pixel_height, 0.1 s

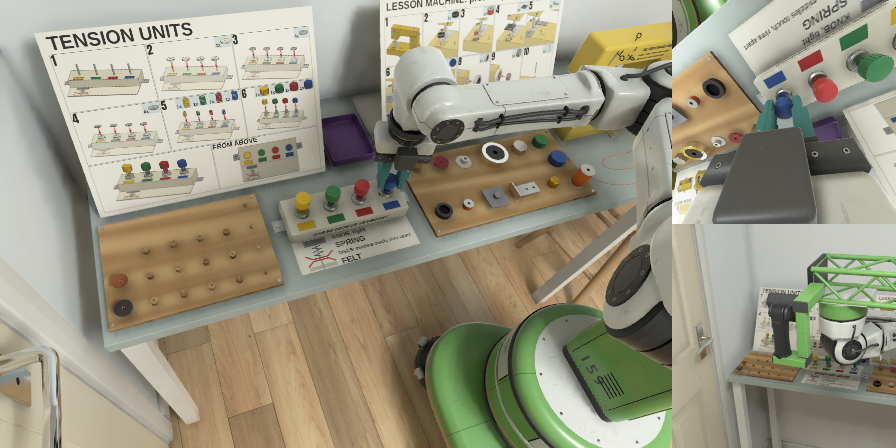R 177 639 524, 0 100 0, -100 0 -5, 25. Base. Camera 704, 10 83 54, 99 -12 0

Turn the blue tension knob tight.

R389178065500560500494 B500500500
